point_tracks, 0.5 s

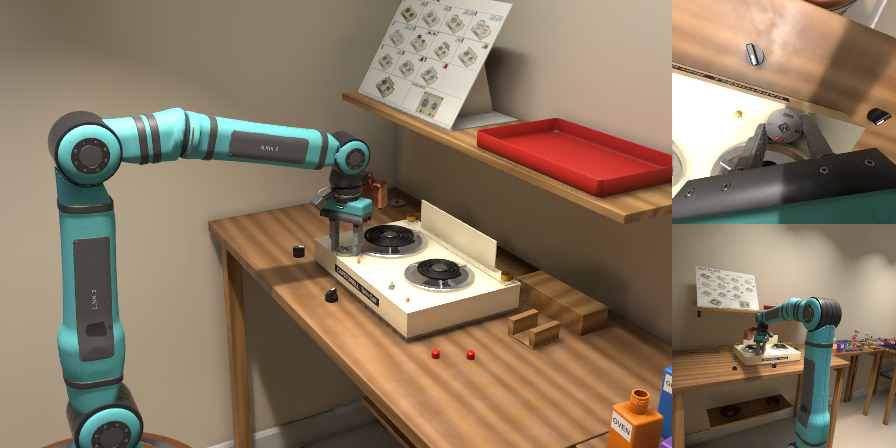R 22 54 1839, 0 93 38, -84 -21 50, 46. Base. Camera 826, -1 -93 -38
0: (345.1, 197.1, 1.793)
1: (357.3, 249.9, 1.822)
2: (332.7, 243.5, 1.855)
base: (0.000, 0.000, 0.000)

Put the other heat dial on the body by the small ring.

0: (345.2, 187.1, 1.796)
1: (359.6, 240.7, 1.819)
2: (331.6, 233.3, 1.861)
